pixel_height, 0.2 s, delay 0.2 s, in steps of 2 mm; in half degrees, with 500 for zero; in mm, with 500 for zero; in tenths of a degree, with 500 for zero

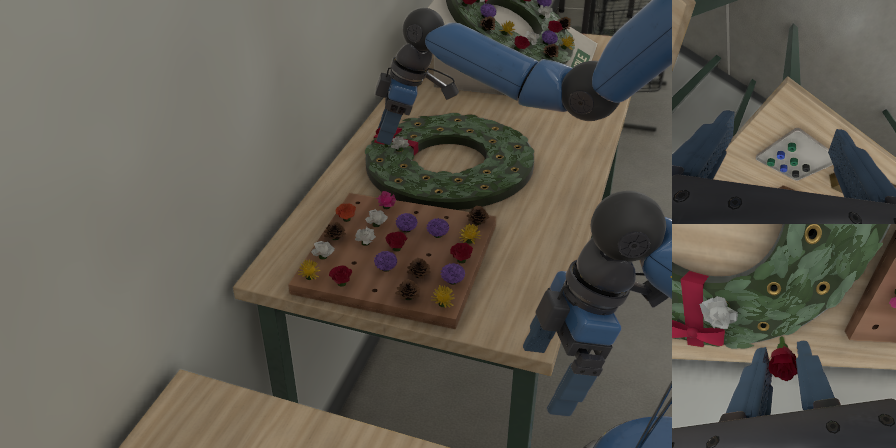R 43 771 1373, -34 94 2, -7 0 -100, 27. L 209 731 682, -30 95 -2, 8 0 -100, 94. Base. Camera 1618, -4 58 81, 100 7 0

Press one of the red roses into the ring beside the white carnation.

R377131417501497501498 L548372443 B500500500
